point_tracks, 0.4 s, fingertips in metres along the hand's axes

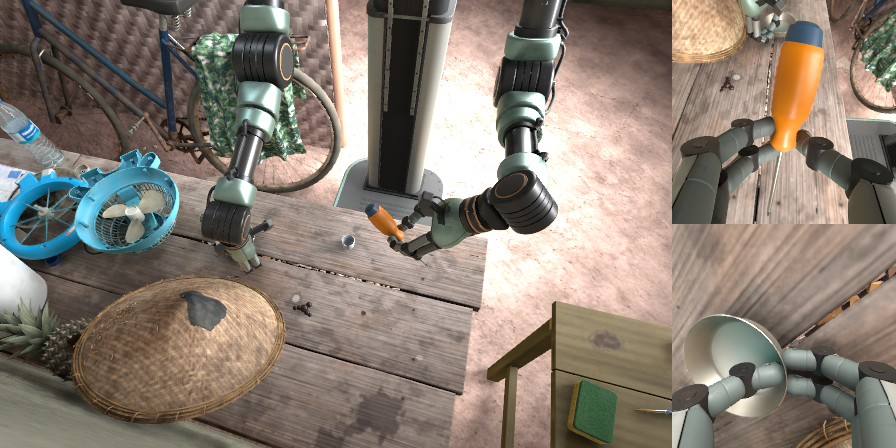R -215 68 906, -10 30 95, 54 82 -20, 0, tips 0 -9 129, 12 6 130, -12 7 130. L 120 22 726, -62 23 75, 29 -83 49, 11, tips 0 16 144, 12 -14 146, -12 -10 145. Camera 1497, -7 -53 -85
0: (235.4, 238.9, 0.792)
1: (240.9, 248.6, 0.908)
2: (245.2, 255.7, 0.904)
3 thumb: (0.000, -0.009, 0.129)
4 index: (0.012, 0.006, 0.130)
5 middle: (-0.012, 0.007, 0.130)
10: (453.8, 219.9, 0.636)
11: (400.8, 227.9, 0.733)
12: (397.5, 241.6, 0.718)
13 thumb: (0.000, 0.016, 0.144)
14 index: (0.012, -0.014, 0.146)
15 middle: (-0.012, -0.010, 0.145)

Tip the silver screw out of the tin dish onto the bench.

0: (234.8, 227.1, 0.784)
1: (244.6, 245.4, 0.896)
2: (248.7, 252.2, 0.889)
3 thumb: (0.000, -0.002, 0.125)
4 index: (0.012, 0.002, 0.127)
5 middle: (-0.012, 0.001, 0.127)
10: (453.8, 219.5, 0.636)
11: (400.3, 230.0, 0.730)
12: (398.1, 238.9, 0.721)
13 thumb: (0.000, -0.007, 0.133)
14 index: (0.012, 0.008, 0.134)
15 middle: (-0.012, 0.001, 0.141)
